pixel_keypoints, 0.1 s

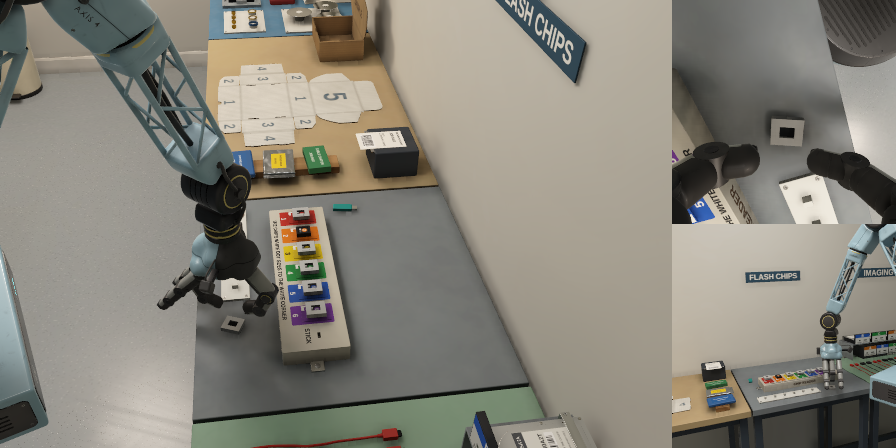R -188 153 1169, -1 78 62, -97 -16 19, 39, tips 0 -32 157, 30 122 160, 0 30 160, -30 120 161. Camera 899, 1 -78 -62

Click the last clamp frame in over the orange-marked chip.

R388556502411633501378623502t500500500i500503498m500500500r500505496
